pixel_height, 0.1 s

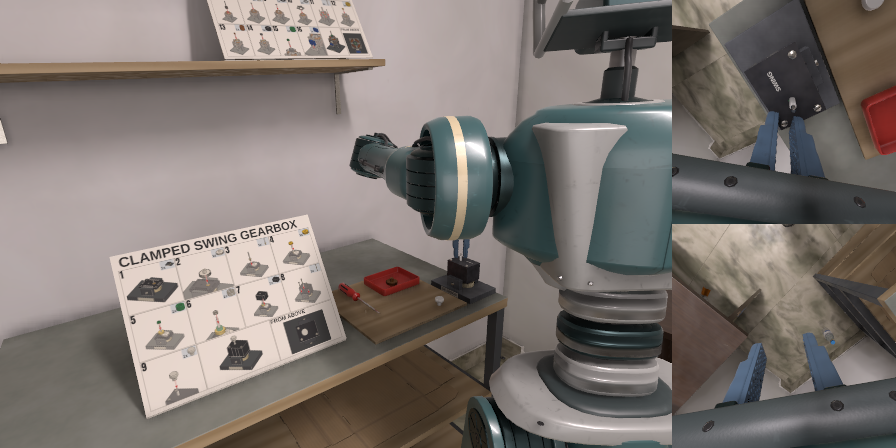R 617 350 912, 0 100 -1, -100 0 3, 40. L 319 433 1040, 0 100 1, -99 0 17, 13. Base. Camera 530, -2 30 95, 100 6 0

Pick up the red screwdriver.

R602233179 L460252097500500500500 B500500500
